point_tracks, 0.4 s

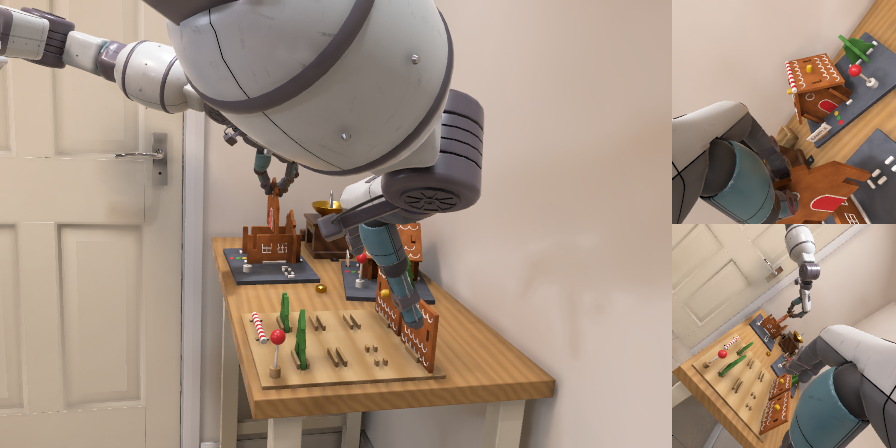R 58 59 748, 17 78 61, -35 -53 77, 119, tips 21 -14 152, 30 130 154, 6 130 155. L -147 -87 1542, -12 78 62, -97 3 -22, 3, tips 22 -45 153, 30 -69 155, 5 -69 155. Base. Camera 480, 6 -97 -22
0: (370.4, 190.6, 0.675)
1: (410.3, 311.4, 0.694)
2: (361.6, 240.8, 0.801)
3: (0.021, -0.014, 0.152)
4: (0.030, 0.130, 0.154)
5: (0.006, 0.130, 0.155)
10: (277.0, 144.4, 1.468)
11: (269.1, 186.9, 1.540)
12: (278.7, 186.8, 1.545)
13: (0.022, -0.045, 0.153)
14: (0.030, -0.069, 0.155)
15: (0.005, -0.069, 0.155)
base: (0.000, 0.000, 0.000)

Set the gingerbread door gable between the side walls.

0: (370.5, 190.6, 0.675)
1: (410.3, 311.5, 0.694)
2: (361.6, 240.9, 0.801)
10: (258.5, 142.0, 1.525)
11: (251.9, 183.3, 1.596)
12: (259.9, 183.2, 1.601)
13: (0.022, -0.054, 0.151)
14: (0.030, -0.063, 0.153)
15: (0.006, -0.066, 0.153)
